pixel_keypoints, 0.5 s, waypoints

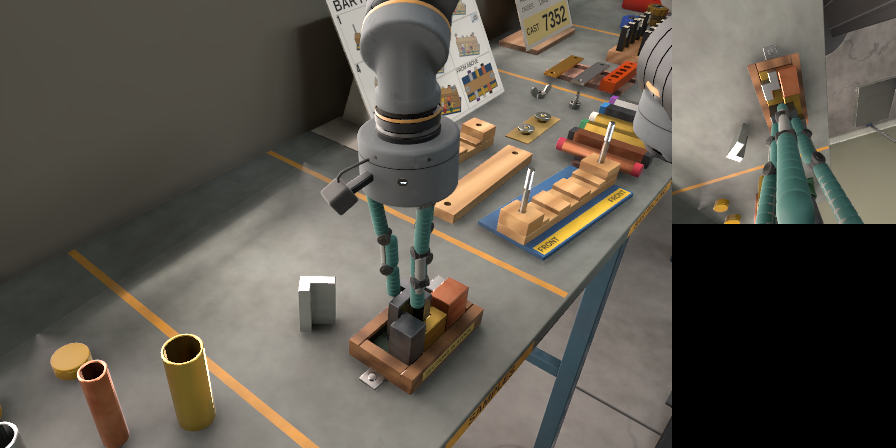R 86 72 707, 8 83 56, 98 5 -21, 23. Base. Camera 567, 0 -81 -59

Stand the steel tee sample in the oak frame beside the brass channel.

R572467508564597503581599510 B500500500
